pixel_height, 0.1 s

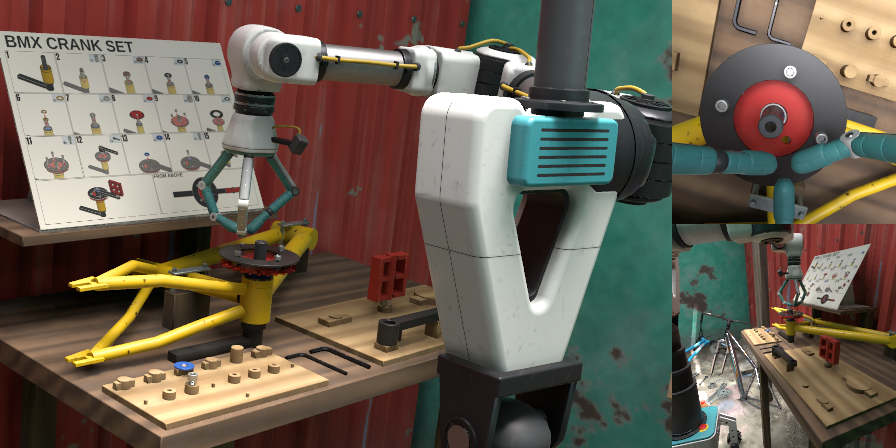R -102 381 1486, 0 100 0, -85 0 -53, 13, tips 0 -13 167, 11 6 167, -11 6 168. Base. Camera 531, 2 22 98, 99 -11 0

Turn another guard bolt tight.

R240248150500439499500t500500500i499500500m500500500 B500500500
